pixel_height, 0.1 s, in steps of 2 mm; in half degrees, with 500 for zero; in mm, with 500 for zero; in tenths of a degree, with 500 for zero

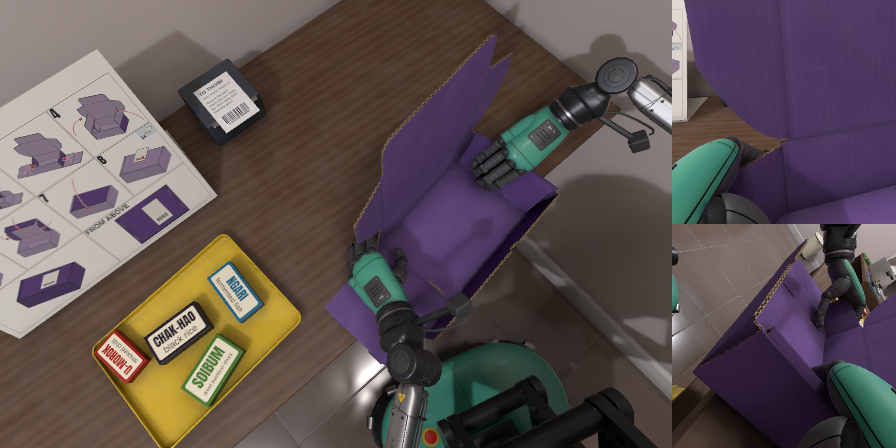R 285 666 320, -22 96 15, -71 -5 -71, 46, tips 15 30 125, 22 90 125, 4 92 126, -13 89 121, -27 90 109. L 69 671 170, 24 74 62, 73 28 -62, 32, tips 23 -26 123, 21 -74 126, 4 -74 125, -12 -79 122, -26 -72 109. Base. Camera 1449, -3 95 31, 100 3 0

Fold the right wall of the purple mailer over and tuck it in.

R500166392499500500497t500501500i500498500m500500500r500499501l500500500 L386250382497499498505t493506501i500502500m500500500r499511499l499502500 B500500500
